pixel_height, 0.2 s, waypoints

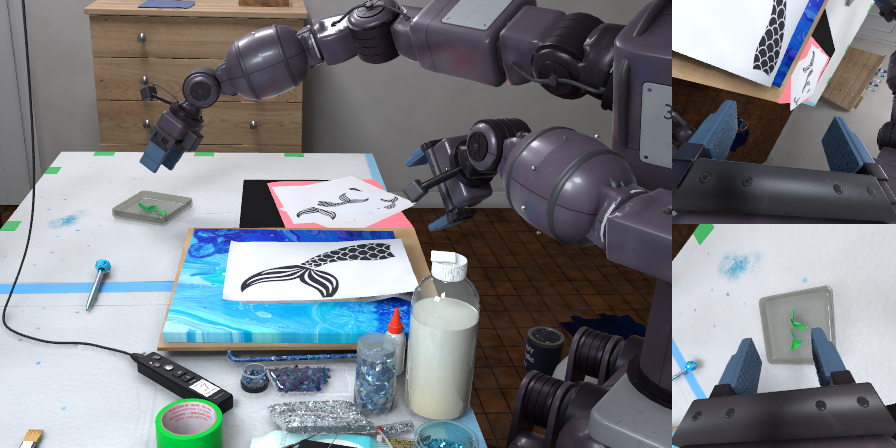R -332 501 1475, -52 85 -6, 28 23 93, 56. L 158 416 1122, -40 64 66, -34 -77 54, 94. Camera 607, 1 39 92, 100 -3 0

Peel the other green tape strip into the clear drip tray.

R172154122505498486500 L430191191
